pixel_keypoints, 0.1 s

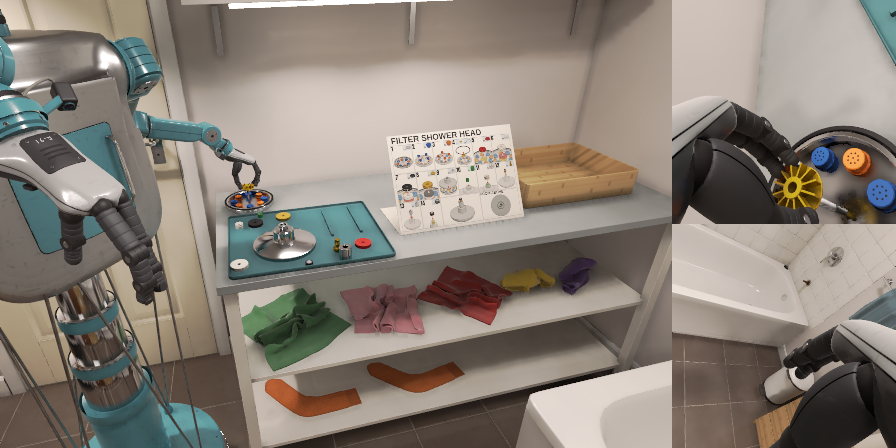R -222 43 434, 3 88 47, 88 20 -43, 96, tips 15 -12 123, 21 106 124, 4 106 125. L -307 -139 1533, 3 88 47, -80 30 -52, 37, tips 15 -21 124, 24 -73 125, 7 -73 125. Base. Camera 1465, -3 -88 -47

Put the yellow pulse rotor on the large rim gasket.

L407396505406447507416443502t501486497i499508499m500508498 B500500500
